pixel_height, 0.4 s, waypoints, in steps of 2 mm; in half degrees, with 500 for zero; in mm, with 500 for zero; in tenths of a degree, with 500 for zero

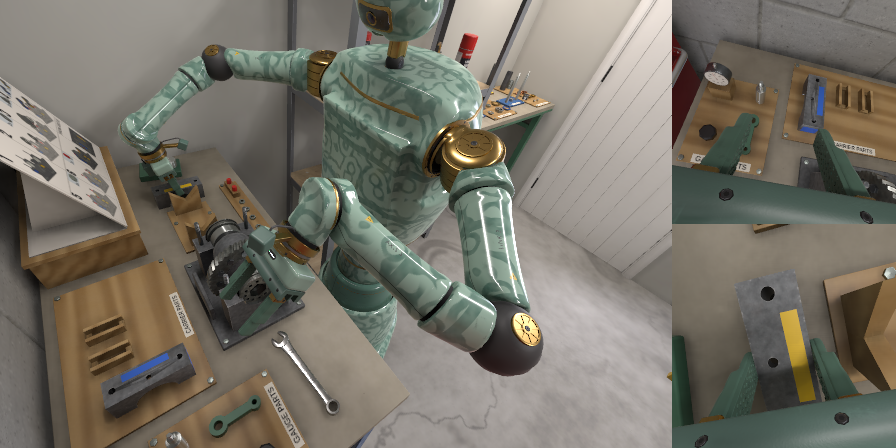R -436 650 811, 21 97 14, 58 0 -82, 50. L -100 435 260, -57 71 -41, -59 0 81, 61. Base. Camera 1501, 8 68 73, 99 -11 0

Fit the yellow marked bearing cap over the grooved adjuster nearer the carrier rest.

R169164465500500500490 L237308533 B500500500
